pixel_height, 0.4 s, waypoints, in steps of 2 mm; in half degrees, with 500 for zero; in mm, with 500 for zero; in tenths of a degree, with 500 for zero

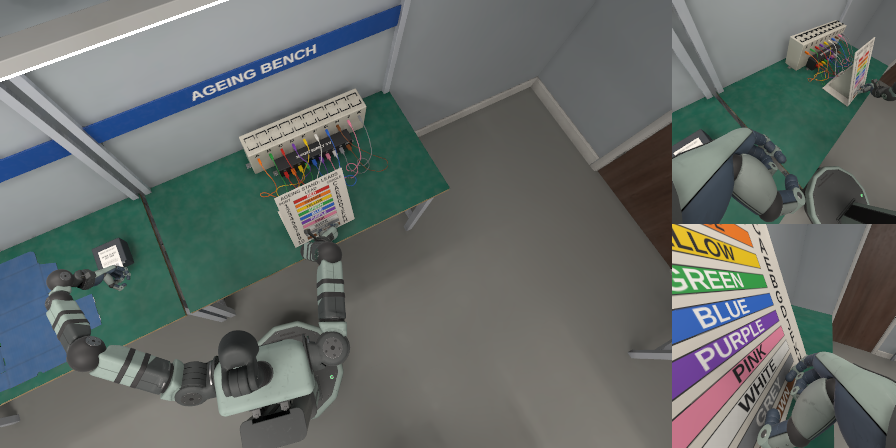R -7 1689 512, -27 79 55, 90 0 44, 25, tips 13 13 90, 13 66 91, 5 37 62, -8 33 55. L -682 1372 211, 70 59 -39, 2 -56 -83, 10, tips 14 -24 90, 14 -55 91, 6 -37 63, -8 -34 55. Base. Camera 2523, 2 95 30, 100 -2 0

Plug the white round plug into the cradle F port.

R323224417500500500501t501500500i500499500m500499499r500500500 L128282576i500500500m500500500r500500500 B500500500
